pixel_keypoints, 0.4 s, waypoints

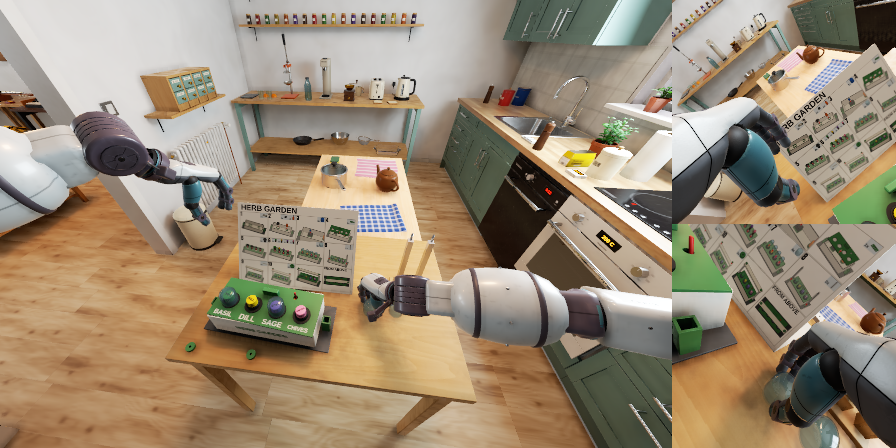R 114 266 735, 0 76 65, -34 -61 72, 41, tips 21 25 154, 34 88 155, 9 86 155. L -329 -35 608, 0 76 65, -32 62 -72, 52, tips 21 -22 153, 34 -94 155, 10 -94 155. Base. Camera 713, 0 -76 -65

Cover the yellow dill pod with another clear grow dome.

R538586495537627504530609488t500507499i500496499m500500499 L361419500368492495389467505t500500500i500500500m500500500 B500500500
